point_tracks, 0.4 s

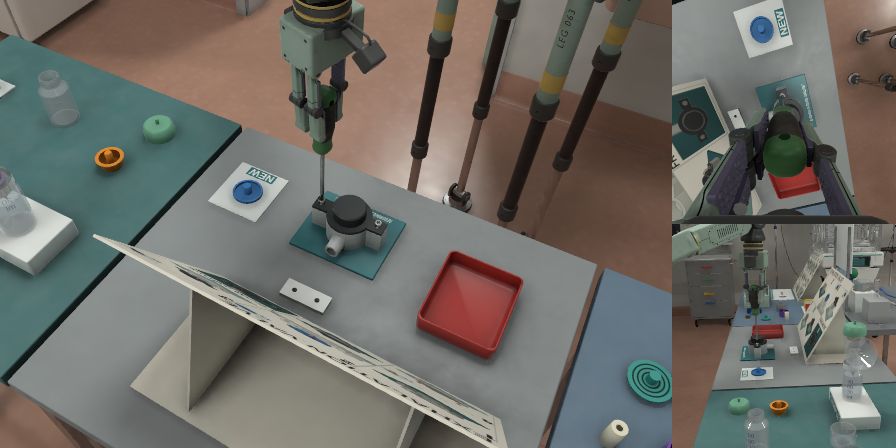R -17 -139 780, -2 62 79, 70 -55 45, 31. Camera 734, 2 -63 -77
0: (321.5, 31.9, 0.686)
1: (307.3, 123.0, 0.769)
2: (335.7, 104.1, 0.791)

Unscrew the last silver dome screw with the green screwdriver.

0: (323.0, 32.4, 0.688)
1: (323.3, 125.0, 0.769)
2: (319.5, 103.3, 0.795)
